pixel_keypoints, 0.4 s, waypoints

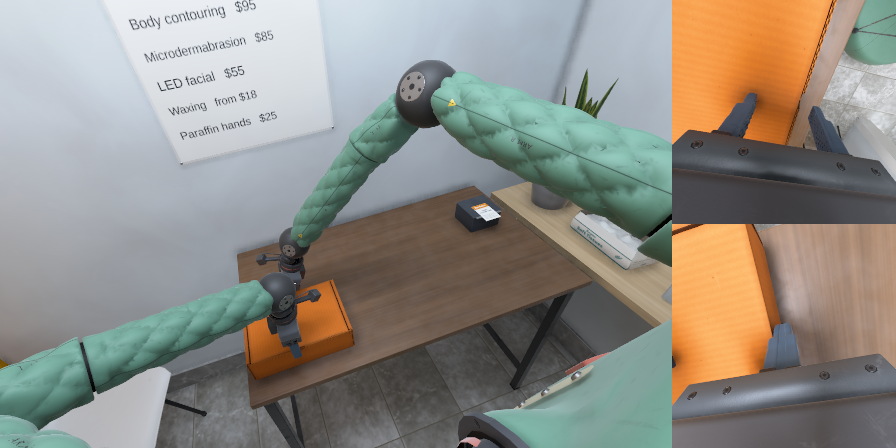R -160 220 996, -22 81 55, -29 -59 76, 0. L -111 309 844, 11 75 65, 29 60 -75, 68. Base. Camera 856, -12 -76 -64

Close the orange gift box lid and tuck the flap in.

R454561500449607500448599500 L448634504461693506456655499 B500500500
